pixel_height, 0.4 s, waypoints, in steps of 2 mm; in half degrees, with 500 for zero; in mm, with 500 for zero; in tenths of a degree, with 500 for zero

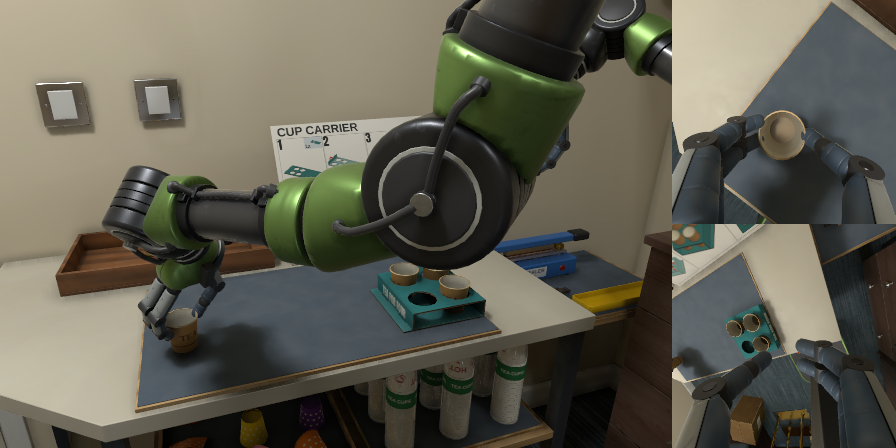R 304 193 773, -20 98 1, 98 20 1, 26, tips 0 -22 146, 12 21 146, -12 21 146. L -231 377 609, -30 92 25, 64 0 77, 39, tips 0 28 145, 12 -29 146, -12 -29 146. Base. Camera 1257, -1 36 93, 100 2 0

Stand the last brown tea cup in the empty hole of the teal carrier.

R523161532t500500500i500500500m500500500 L224282465500500500496t500499500i500503500m500503500 B500500500
